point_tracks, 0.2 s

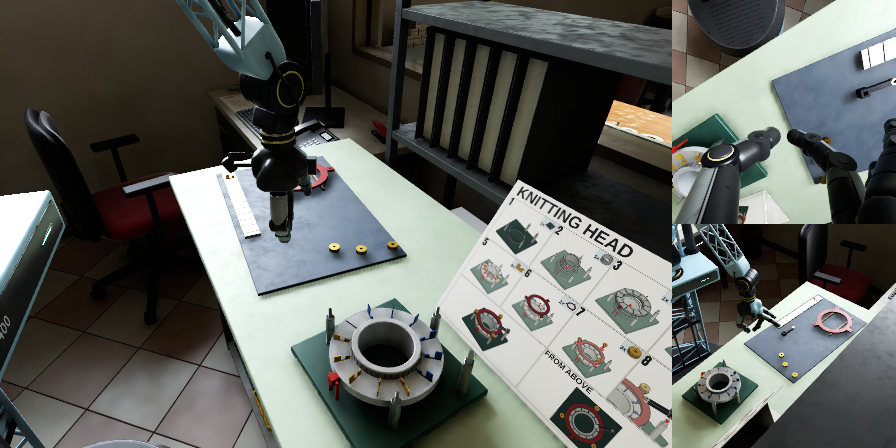R -99 6 822, 0 83 56, 5 -56 83, 7, tips 0 -17 175, 30 124 157, 0 14 178, -30 125 157. Base. Camera 632, 0 -82 -57
0: (279.9, 171.6, 0.755)
1: (283.4, 230.3, 0.811)
2: (285.5, 222.3, 0.833)
3: (0.000, -0.017, 0.175)
4: (0.030, 0.124, 0.157)
5: (0.000, 0.014, 0.178)
6: (-0.030, 0.125, 0.157)
base: (0.000, 0.000, 0.000)

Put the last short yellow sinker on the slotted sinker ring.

0: (267.5, 161.0, 0.809)
1: (272.0, 216.6, 0.866)
2: (273.4, 209.4, 0.889)
3: (0.000, -0.016, 0.175)
5: (0.000, 0.013, 0.178)
6: (-0.030, 0.124, 0.157)
